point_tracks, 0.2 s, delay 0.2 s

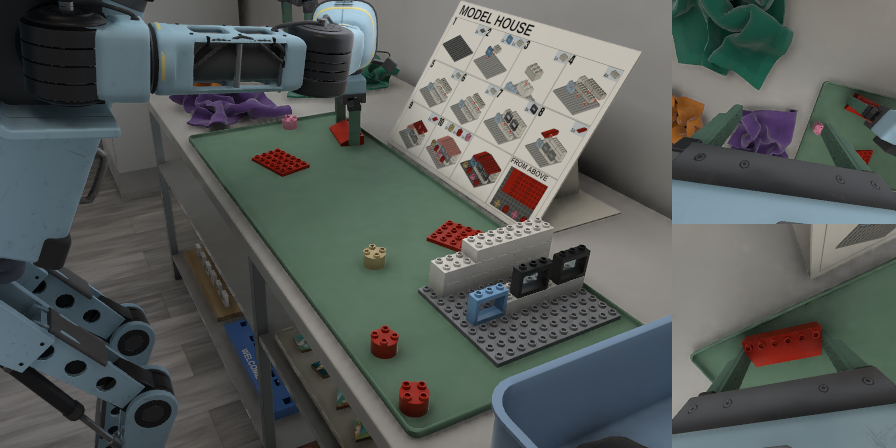R 23 -192 1287, 2 86 50, 24 48 -84, 95. L -82 -412 1384, 0 87 49, 44 44 -78, 110. Base. Camera 490, 0 -87 -50
0: (345.8, 70.8, 1.227)
1: (339.2, 119.1, 1.336)
2: (353.8, 139.3, 1.239)
10: (295.8, -22.9, 1.325)
11: (309.6, 41.7, 1.334)
12: (286.3, 29.2, 1.435)
base: (0.000, 0.000, 0.000)

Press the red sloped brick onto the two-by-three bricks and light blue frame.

0: (346.4, 59.7, 1.214)
1: (340.3, 110.2, 1.319)
2: (353.7, 128.1, 1.231)
10: (295.8, -22.9, 1.325)
11: (309.7, 41.8, 1.334)
12: (286.3, 29.2, 1.435)
